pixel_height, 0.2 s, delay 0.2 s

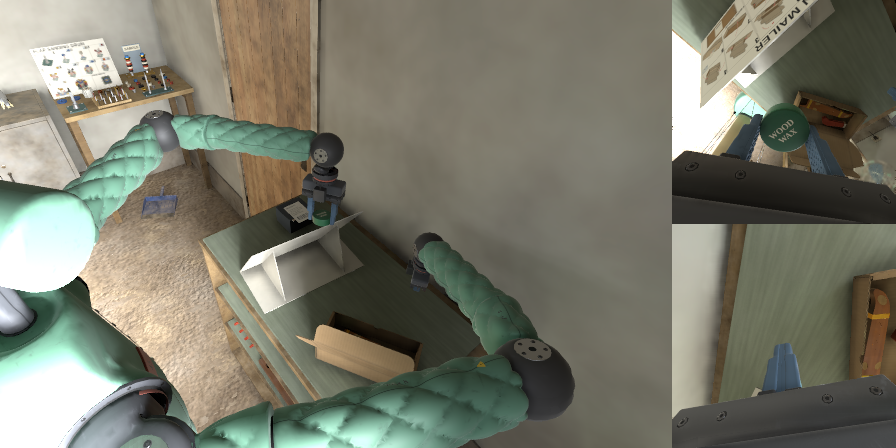R 296 962 758, 4 99 13, -31 14 -94, 0. L -11 733 820, -4 99 -14, 95 0 -31, 55. Base. Camera 1135, 3 68 73, 100 -4 0

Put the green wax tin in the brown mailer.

R417286175500500500500 L321217403501500500493 B456439486
